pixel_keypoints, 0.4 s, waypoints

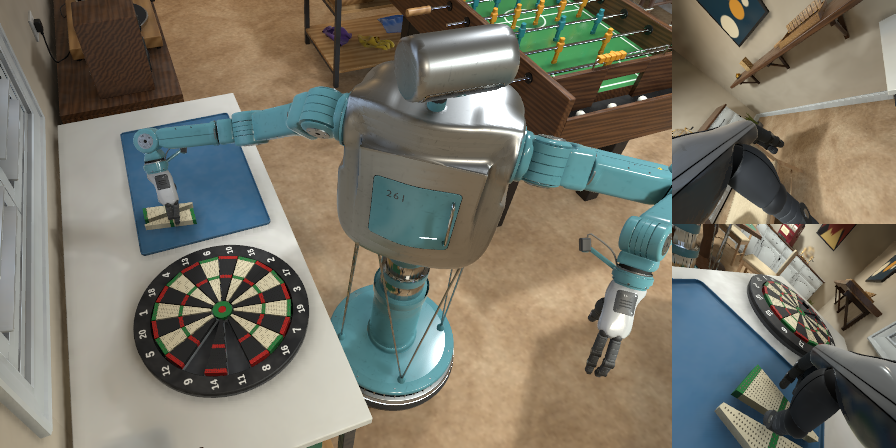R -460 -27 1502, -3 66 75, 35 71 -61, 22, tips 15 21 124, 15 72 125, 7 43 74. L 489 225 996, -3 67 74, 31 -70 64, 96, tips 15 12 123, 21 -106 124, 4 -106 125. Base. Camera 1149, 3 -67 -74

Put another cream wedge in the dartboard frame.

R331443505339479506342497503t500500500i500499500m500500499 L781623500
